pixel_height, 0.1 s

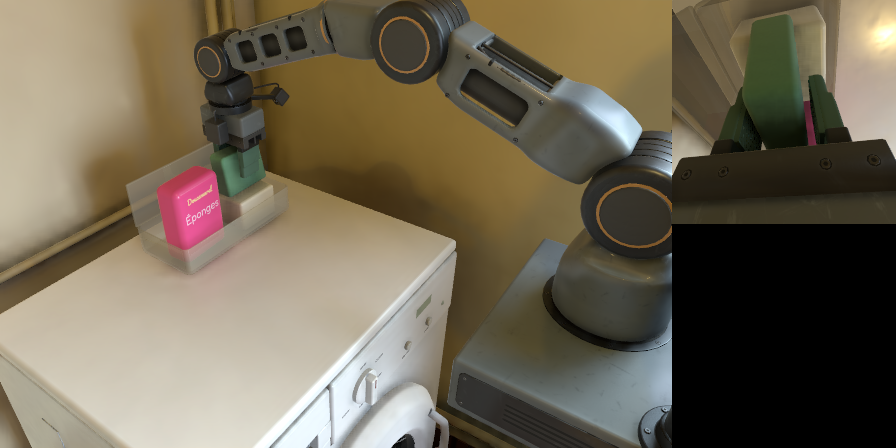R -174 473 900, 0 100 1, 81 0 -59, 42. Camera 582, -1 55 83, 100 1 0

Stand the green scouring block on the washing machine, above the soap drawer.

R237162109500500500496
